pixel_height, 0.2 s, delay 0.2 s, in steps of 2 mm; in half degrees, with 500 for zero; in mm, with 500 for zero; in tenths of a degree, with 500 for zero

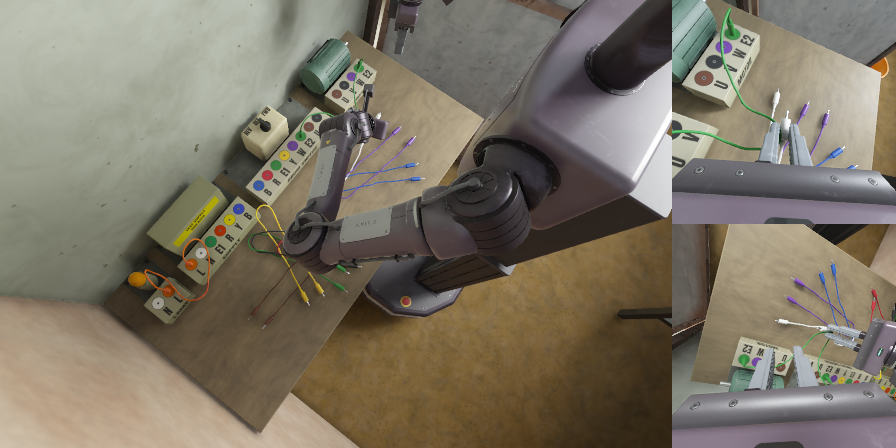R 205 848 707, -1 97 -25, -17 -25 -95, 24. L 151 984 555, 32 80 51, 92 -14 -36, 12. Base. Camera 1939, 4 97 25, 100 -5 0

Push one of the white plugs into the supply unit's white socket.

R398044546500500500500 L373138431499508516488
